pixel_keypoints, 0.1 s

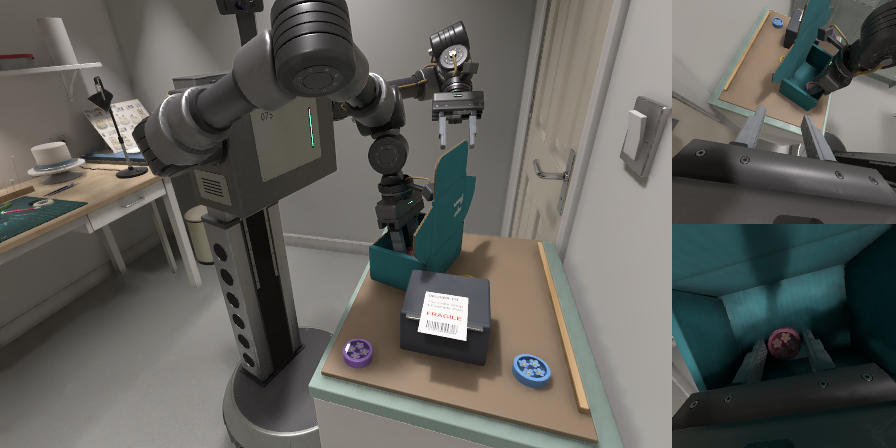R 153 55 740, 25 92 31, -60 40 -69, 51. L 273 -182 798, -9 95 -29, -98 -3 22, 50. Base. Camera 431, -8 -89 -45

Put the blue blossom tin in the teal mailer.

R561453498 L619310500
